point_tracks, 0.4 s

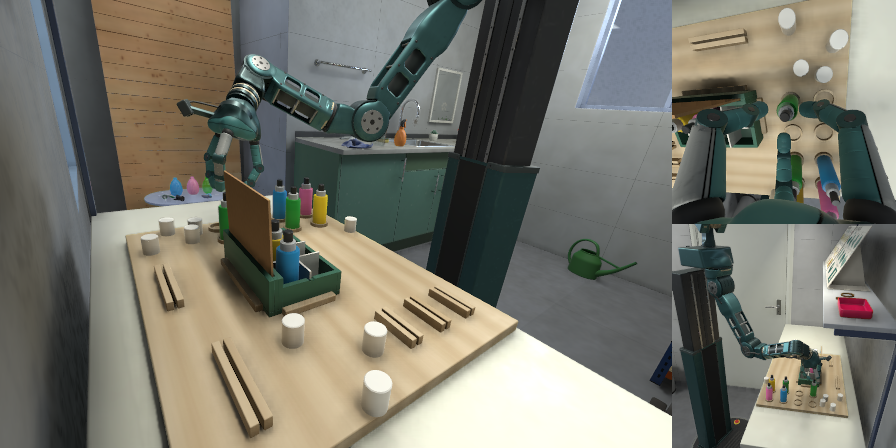R -216 -79 612, -21 97 12, -2 -12 99, 43, tips 0 -30 152, 26 15 152, -26 15 152. Base. Camera 1158, 8 -93 -35
0: (235.9, 121.5, 0.598)
1: (219.7, 182.9, 0.581)
2: (230.2, 183.1, 0.644)
3: (0.000, -0.030, 0.152)
4: (0.026, 0.015, 0.152)
5: (-0.026, 0.015, 0.152)
base: (0.000, 0.000, 0.000)

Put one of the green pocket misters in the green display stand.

0: (236.1, 123.4, 0.599)
1: (219.8, 184.7, 0.582)
2: (230.4, 184.6, 0.645)
3: (0.000, -0.031, 0.152)
5: (-0.026, 0.014, 0.152)
